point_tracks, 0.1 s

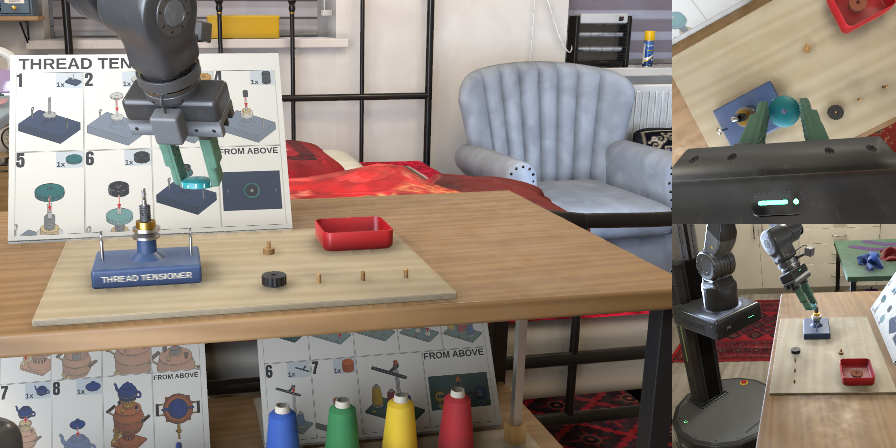R -167 -61 1003, 10 73 68, 98 5 -20, 36. Camera 328, 0 -97 -24
0: (172.8, 89.0, 0.922)
1: (174.5, 171.5, 1.009)
2: (218.1, 173.2, 0.998)

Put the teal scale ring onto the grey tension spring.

0: (140.1, 78.1, 0.924)
1: (145.0, 161.6, 1.009)
2: (181.5, 162.5, 1.003)
